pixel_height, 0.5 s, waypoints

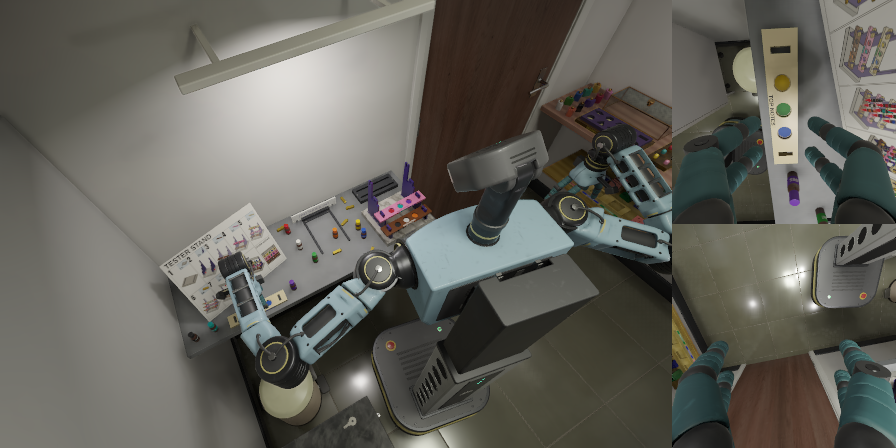R 656 845 676, 0 100 0, -96 0 -28, 112, tips 19 -66 131, 19 66 131, -19 66 131, -19 -66 131. L -332 997 439, 1 100 1, -41 0 91, 48, tips 19 32 130, 19 -32 131, -19 -32 131, -19 32 131. Base. Camera 1061, -6 81 59, 100 8 0

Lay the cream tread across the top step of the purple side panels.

R570195215500500500500t500500500i500500500m500500500r500500500 L258306012499494501501t500500500i500500500m500500500r500500500 B500500500
